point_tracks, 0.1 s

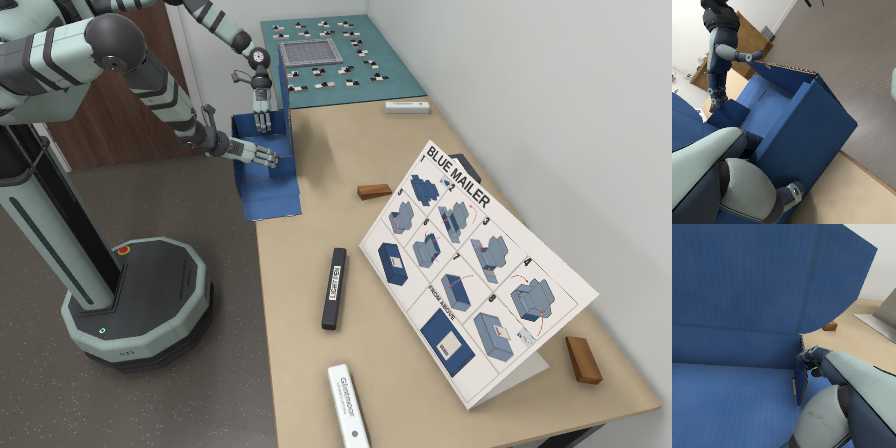R -231 -192 1127, 11 10 99, 97 19 -13, 81, tips 13 -31 88, 19 109 90, 3 112 90, -10 111 88. L -239 -314 1296, 0 70 71, -11 -71 70, 13, tips 13 -33 102, 17 -58 104, 4 -58 103, -11 -57 101. Base. Camera 1511, 1 -70 -71
0: (237.5, 141.5, 1.008)
1: (235.6, 151.2, 1.133)
2: (269.6, 157.4, 1.120)
3: (0.013, -0.031, 0.088)
4: (0.019, 0.109, 0.090)
5: (0.003, 0.112, 0.090)
6: (-0.010, 0.111, 0.088)
10: (255.7, 90.6, 1.211)
11: (261.0, 122.9, 1.307)
12: (260.8, 128.3, 1.285)
13: (0.013, -0.033, 0.102)
14: (0.017, -0.058, 0.104)
15: (0.004, -0.058, 0.103)
16: (-0.011, -0.057, 0.101)
base: (0.000, 0.000, 0.000)

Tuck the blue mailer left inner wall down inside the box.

0: (237.5, 143.9, 1.013)
1: (236.3, 153.8, 1.139)
2: (270.1, 159.4, 1.124)
3: (0.006, -0.029, 0.089)
4: (-0.001, 0.120, 0.074)
5: (0.016, 0.090, 0.097)
10: (256.3, 89.6, 1.230)
11: (261.1, 125.3, 1.311)
12: (260.9, 127.8, 1.295)
13: (0.017, -0.057, 0.088)
14: (0.017, -0.042, 0.099)
15: (0.004, -0.052, 0.102)
16: (-0.011, -0.053, 0.101)
